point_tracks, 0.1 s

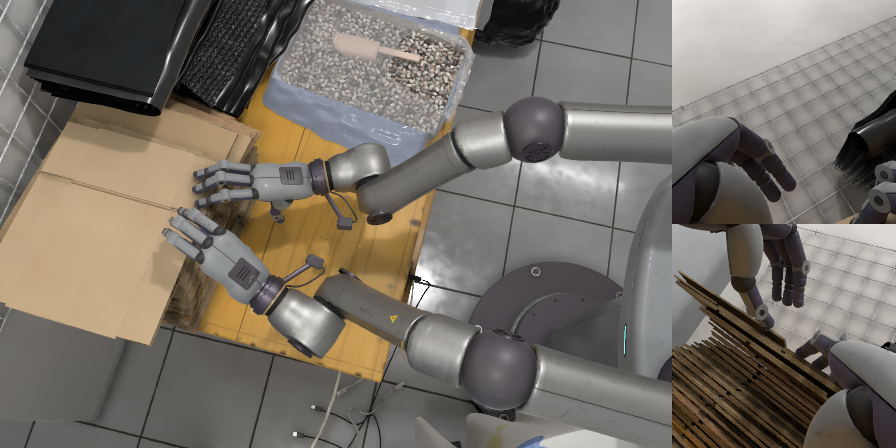R -178 -22 1128, -73 38 56, -66 -20 -72, 106, tips 17 -41 115, 32 146 113, 5 147 114, -21 146 111. L -226 5 989, -73 -39 57, 36 48 80, 40, tips 17 -23 137, 25 -79 138, 5 -80 138, -14 -80 134. Camera 1830, 0 -30 -96
0: (281.1, 182.4, 1.061)
1: (261.4, 217.9, 1.173)
2: (206.8, 202.8, 1.083)
3: (0.017, -0.041, 0.115)
4: (0.032, 0.146, 0.113)
5: (0.005, 0.147, 0.114)
6: (-0.021, 0.146, 0.111)
10: (240.0, 257.9, 0.921)
11: (200.9, 235.0, 1.013)
12: (180.0, 216.4, 0.965)
13: (0.017, -0.023, 0.137)
14: (0.025, -0.079, 0.138)
15: (0.005, -0.080, 0.138)
16: (-0.014, -0.080, 0.134)

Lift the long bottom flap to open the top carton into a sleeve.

0: (281.2, 183.8, 1.064)
1: (262.8, 219.1, 1.178)
2: (207.8, 204.7, 1.088)
3: (0.016, -0.041, 0.116)
4: (0.031, 0.141, 0.116)
5: (0.005, 0.143, 0.116)
10: (237.1, 254.5, 0.912)
11: (197.6, 231.4, 1.003)
12: (176.9, 212.9, 0.956)
13: (0.017, -0.024, 0.137)
14: (0.025, -0.080, 0.138)
16: (-0.015, -0.080, 0.134)
